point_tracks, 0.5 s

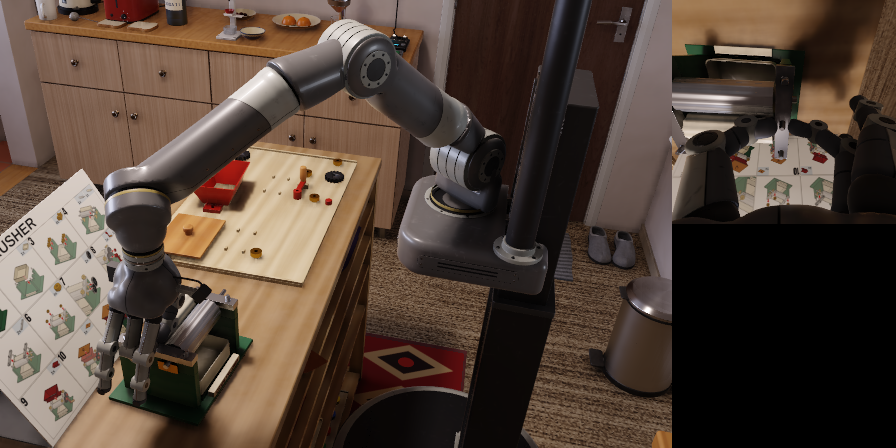R -294 199 1081, -6 83 55, -32 51 -80, 12, tips 0 -20 158, 30 94 177, 0 15 161, -30 95 176. Base. Camera 877, 4 -85 -53
0: (147.0, 288.3, 1.015)
1: (159.0, 339.5, 1.094)
2: (148.4, 352.5, 1.068)
3: (0.000, -0.020, 0.158)
4: (0.030, 0.094, 0.177)
5: (0.000, 0.015, 0.161)
6: (-0.030, 0.095, 0.176)
base: (0.000, 0.000, 0.000)

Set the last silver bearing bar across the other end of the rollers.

0: (147.3, 289.9, 1.017)
1: (161.7, 338.1, 1.101)
2: (146.7, 356.7, 1.064)
3: (0.000, -0.027, 0.158)
4: (0.030, 0.113, 0.167)
5: (0.000, 0.023, 0.160)
6: (-0.030, 0.114, 0.166)
